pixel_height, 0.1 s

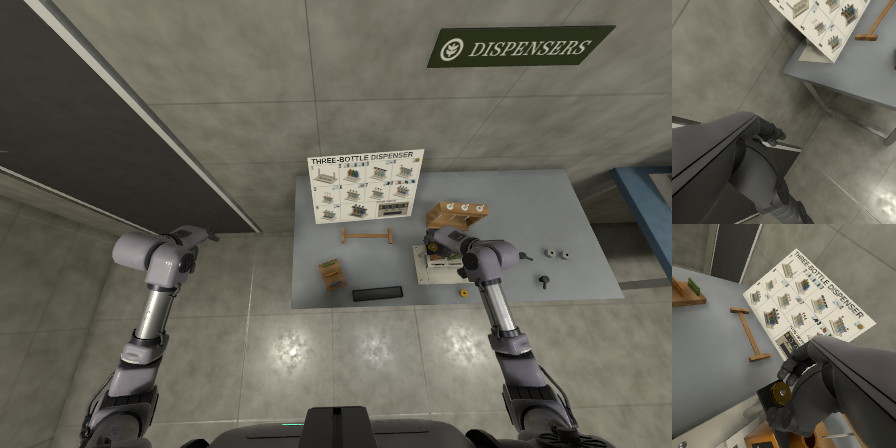R 346 767 210, 0 100 0, -58 0 81, 38, tips 15 20 124, 23 74 125, 5 74 125, -11 40 66, -27 38 59. L -410 677 167, -22 95 -23, -24 -28 -93, 96, tips 15 12 123, 26 -105 124, 5 -106 125, -16 -106 122, -40 -102 103. Base. Camera 917, 0 93 36, 100 0 0

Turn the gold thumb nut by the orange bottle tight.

R433246149500495501488t500508500i499492500m500492500r500500499l500500500 L202252240 B500500500
